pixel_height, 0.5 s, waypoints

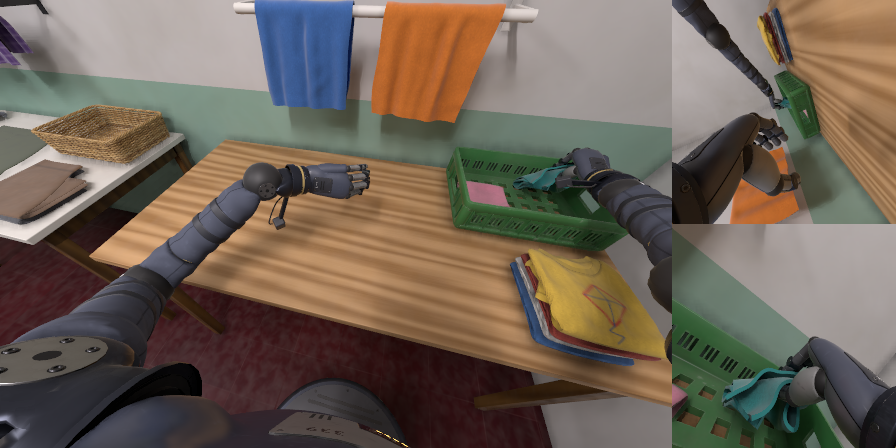R 666 393 575, 18 73 66, 20 -68 71, 6, tips 14 30 126, 21 50 125, 4 52 126, -12 48 121, -28 49 109. L 34 344 464, 43 31 85, -89 -1 46, 52, tips 15 -13 124, 21 -80 125, 4 -81 125, -12 -81 122, -28 -83 109. Base. Head 14 48. Camera 520, 0 74 67, 100 0 0

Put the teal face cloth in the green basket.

R550179097489496503494t502522494i499493497m501495498r500499500l500501500 L348177176500500500501t500500500i500500500m500500500r500500500l500500500 B500500501 E499500
